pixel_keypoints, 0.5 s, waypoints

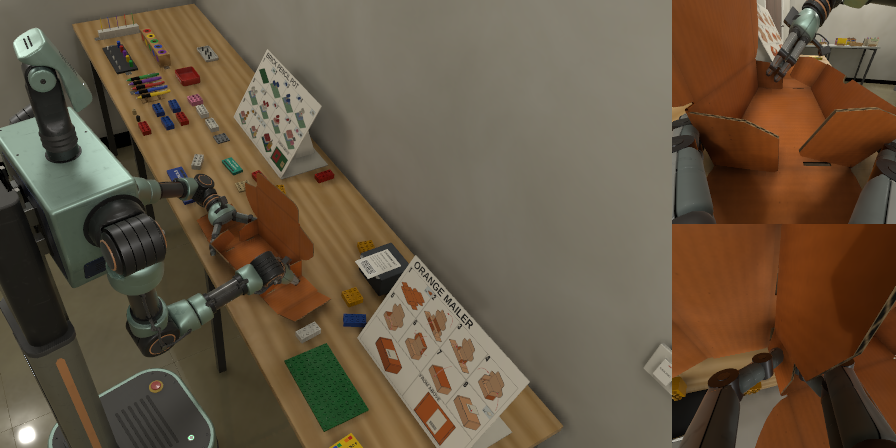R -140 142 1800, 15 12 98, -75 -63 19, 0, tips 0 -8 144, 12 8 147, -12 5 146. L -288 50 1897, 62 71 -33, -76 44 -48, 126, tips 0 99 129, 12 -92 137, -12 -90 138. Base. Camera 2158, 6 -72 -69

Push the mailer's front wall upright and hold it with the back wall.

R442570503453576503448569503t500510497i500481489m500486493 L385482500387539500425507500t500460523i500532514m500520510 B500500500
